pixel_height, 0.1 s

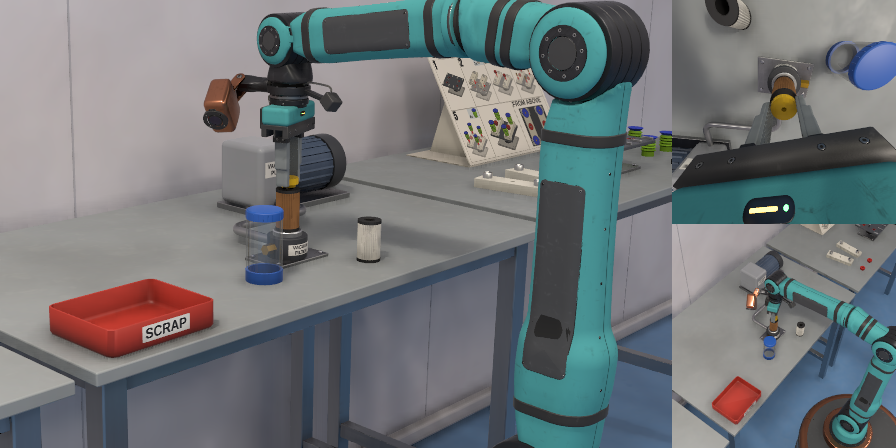R -69 391 1797, 0 100 0, -37 0 -93, 32. Camera 530, 1 25 97, 100 -2 0

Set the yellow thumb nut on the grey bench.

R287174142500434500492
